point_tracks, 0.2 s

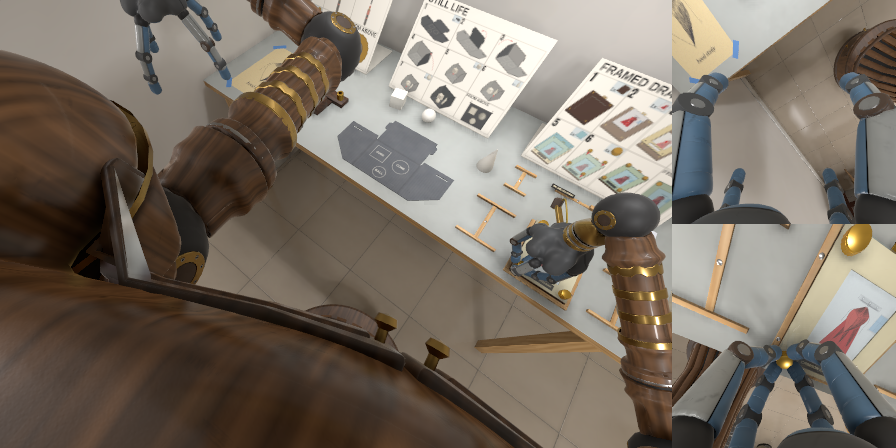R 497 108 730, -1 43 90, 53 77 -36, 18, tips 0 -18 179, 19 0 179, 1 19 179, -18 0 179. L -358 -398 661, 0 43 90, 89 41 -20, 195, tips 0 110 179, 110 0 179, 0 -110 179, -110 0 179. Base. Camera 742, 0 -43 -90
0: (554.6, 247.8, 0.622)
1: (516.2, 257.7, 0.737)
2: (527.2, 269.4, 0.724)
3: (0.000, -0.018, 0.179)
4: (0.019, 0.000, 0.179)
5: (0.001, 0.019, 0.179)
6: (-0.018, 0.000, 0.179)
10: (157.2, -0.5, 0.552)
11: (222.6, 71.1, 0.639)
12: (152.5, 45.1, 0.682)
13: (0.000, 0.110, 0.179)
14: (0.110, 0.000, 0.179)
15: (0.000, -0.110, 0.179)
16: (-0.110, 0.000, 0.179)
base: (0.000, 0.000, 0.000)

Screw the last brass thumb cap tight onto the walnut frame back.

0: (554.2, 247.8, 0.621)
1: (518.6, 259.9, 0.734)
2: (524.9, 267.3, 0.725)
3: (0.000, -0.009, 0.173)
4: (0.004, 0.002, 0.170)
5: (0.000, 0.004, 0.170)
6: (-0.002, 0.000, 0.170)
10: (157.2, -0.3, 0.552)
11: (222.7, 71.2, 0.639)
12: (152.5, 45.2, 0.682)
